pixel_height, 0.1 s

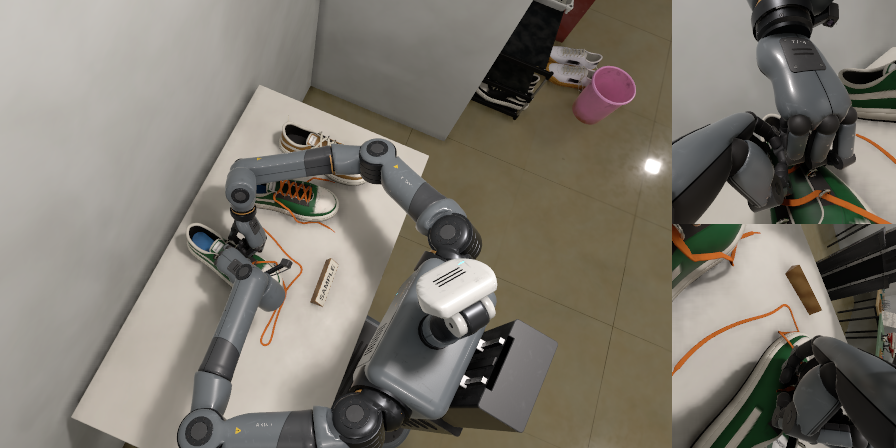R -112 1372 423, -50 83 -23, 78 32 -53, 3, tips 17 32 108, 25 60 109, 6 44 75, -13 40 67. L -126 1373 385, -13 96 26, 78 26 -57, 0, tips 17 -41 107, 24 -50 108, 6 -45 63, -14 -43 57. Base. Camera 1452, 10 93 34, 99 -11 0

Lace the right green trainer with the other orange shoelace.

R239245080500500500499t500502500i500498500m500500500r500500500 L233259079500500500500t501496499i500504497m500500500r500500501 B500500500
